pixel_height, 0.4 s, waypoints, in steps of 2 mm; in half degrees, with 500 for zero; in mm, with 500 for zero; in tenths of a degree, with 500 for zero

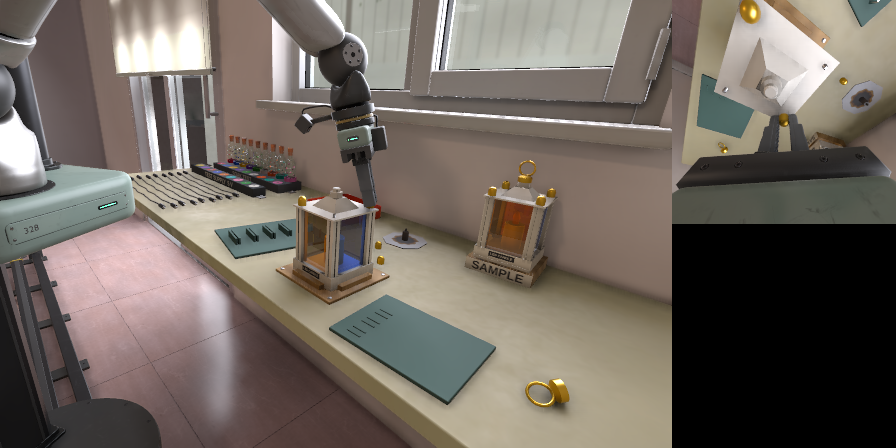R 66 160 601, 26 97 -5, 18 0 98, 14. Base. Camera 1052, 2 33 94, 100 -5 0

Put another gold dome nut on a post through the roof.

R369197446500500500511 B500500500
